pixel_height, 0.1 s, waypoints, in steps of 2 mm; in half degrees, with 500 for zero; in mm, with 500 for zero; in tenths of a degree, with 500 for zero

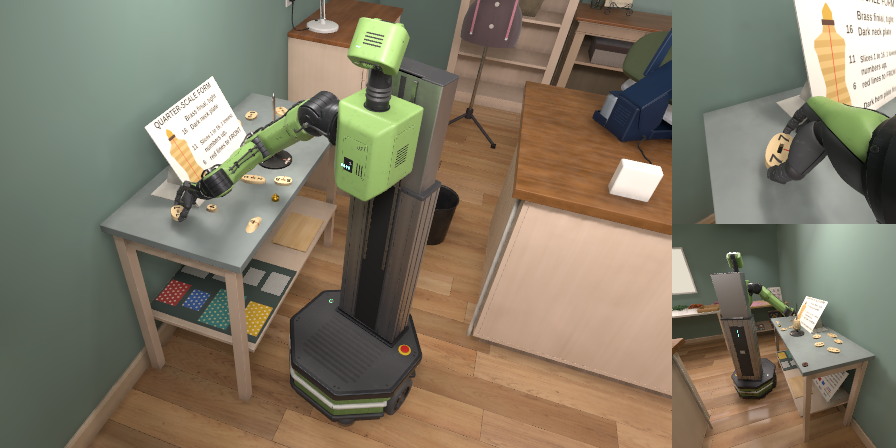R -432 984 1220, -49 86 -17, -39 -4 92, 39, tips 15 9 124, 15 82 125, 6 44 64, -10 42 57. Base. Camera 1811, 4 64 77, 100 -6 0

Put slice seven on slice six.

R178208414500500500486t500512499i501489499m500500500r500500500 B500500501
